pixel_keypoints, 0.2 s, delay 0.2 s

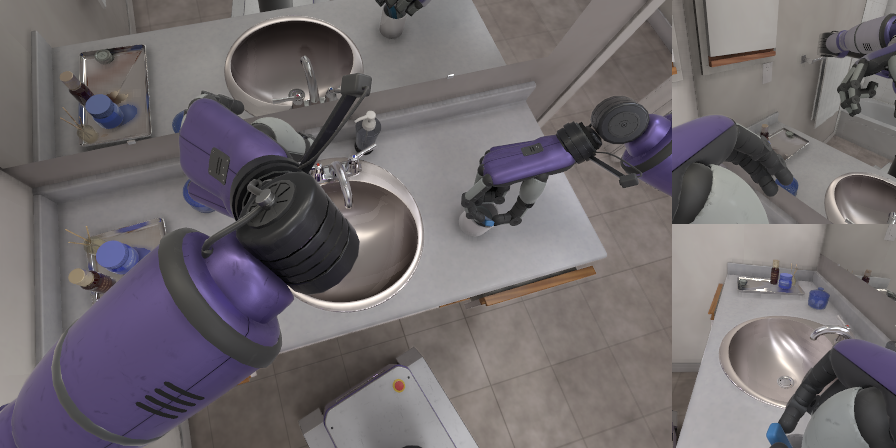R 382 -8 931, -11 71 69, -98 -18 2, 5, tips 30 61 196, 31 104 198, 11 79 110, -18 75 98, -39 73 89. L -111 -156 608, 18 -31 93, 94 34 -7, 107, tips 26 -16 218, 42 -148 219, 11 -149 219, -17 -70 116, -37 -68 104. Camera 963, 4 -33 -94

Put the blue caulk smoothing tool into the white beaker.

R669439500654496500642493500t500499500i500501500m500500500r500500500l500500499 L401367500469377500395339501t500500500i500499500m500499500r500501499l500500500
